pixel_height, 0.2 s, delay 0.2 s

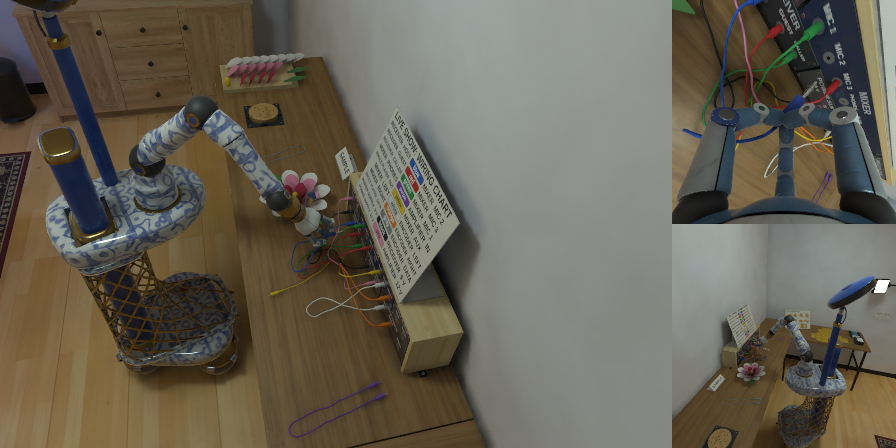R 36 1270 1106, 60 79 14, 57 -30 -76, 0, tips 0 -8 133, 6 4 130, -6 7 134. Base. Camera 1430, 4 74 67, 100 -5 0

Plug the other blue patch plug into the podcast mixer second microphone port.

R341238130499503499499t500511492i492495494m515488486 B500500500
